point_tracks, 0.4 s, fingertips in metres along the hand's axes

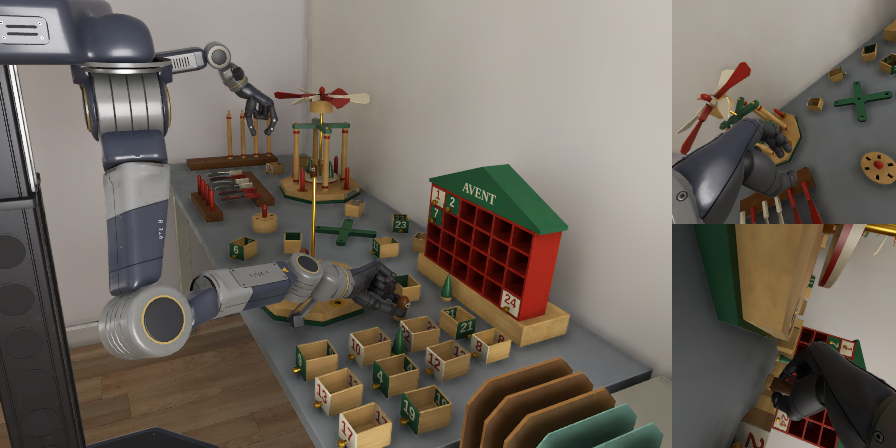R 126 164 1044, 87 48 6, 15 -38 91, 9, tips 15 30 124, 15 63 125, 7 45 64, -11 42 57, -22 41 52. L -218 -270 1520, -4 93 37, -90 13 -41, 26, tips 15 -26 125, 24 -67 125, 7 -67 125, -10 -40 66, -21 -39 59. Base. Camera 568, 4 -93 -37
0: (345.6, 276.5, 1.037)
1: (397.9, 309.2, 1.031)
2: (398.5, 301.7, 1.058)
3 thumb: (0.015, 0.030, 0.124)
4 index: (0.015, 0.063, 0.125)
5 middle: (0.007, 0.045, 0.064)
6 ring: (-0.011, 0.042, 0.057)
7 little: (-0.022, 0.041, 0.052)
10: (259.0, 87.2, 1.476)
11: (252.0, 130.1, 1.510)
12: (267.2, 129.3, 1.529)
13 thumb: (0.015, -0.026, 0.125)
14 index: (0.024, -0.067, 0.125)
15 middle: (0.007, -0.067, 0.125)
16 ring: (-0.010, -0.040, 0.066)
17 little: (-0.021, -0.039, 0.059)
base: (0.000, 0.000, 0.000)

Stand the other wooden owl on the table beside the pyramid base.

0: (345.6, 278.8, 1.038)
1: (398.0, 310.3, 1.035)
2: (398.4, 305.1, 1.054)
3 thumb: (0.016, 0.036, 0.122)
4 index: (0.016, 0.056, 0.124)
7 little: (-0.021, 0.040, 0.053)
10: (259.0, 87.2, 1.475)
11: (252.1, 130.1, 1.510)
12: (267.2, 129.3, 1.529)
14 index: (0.024, -0.068, 0.125)
16 ring: (-0.010, -0.041, 0.065)
